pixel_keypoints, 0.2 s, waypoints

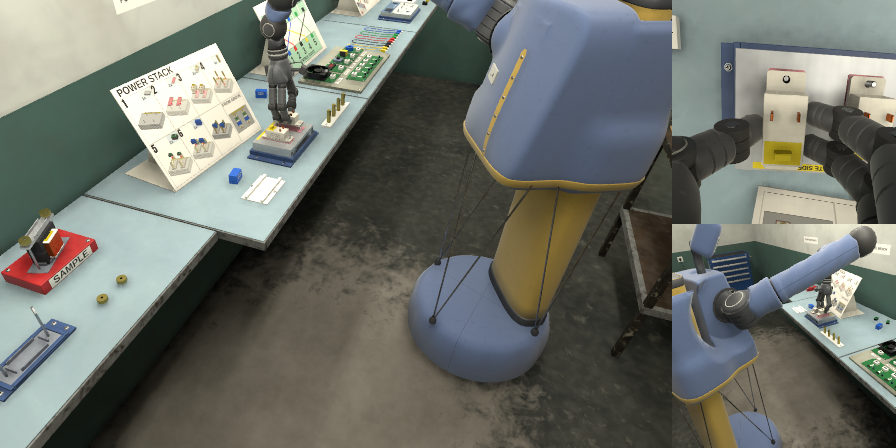R -154 -349 1476, 9 80 59, -33 58 -74, 28, tips 0 -26 176, 15 25 178, -15 25 178. Base. Camera 1579, 3 -77 -63

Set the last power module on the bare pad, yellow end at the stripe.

R445282503453334499449340506t500518493i500485495m500485495 B500500500
